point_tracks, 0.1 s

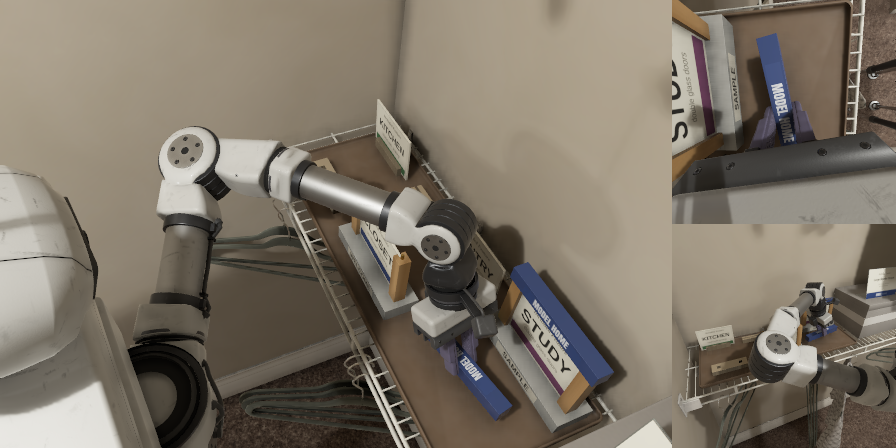R 180 195 814, 20 83 52, -84 42 -34, 23. Base. Camera 1833, 0 -65 -76
0: (452.0, 294.6, 0.752)
1: (471.2, 350.9, 0.821)
2: (448.1, 365.8, 0.806)
base: (0.000, 0.000, 0.000)

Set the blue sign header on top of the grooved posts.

0: (458.1, 257.7, 0.741)
1: (470.5, 322.0, 0.807)
2: (459.5, 328.6, 0.800)
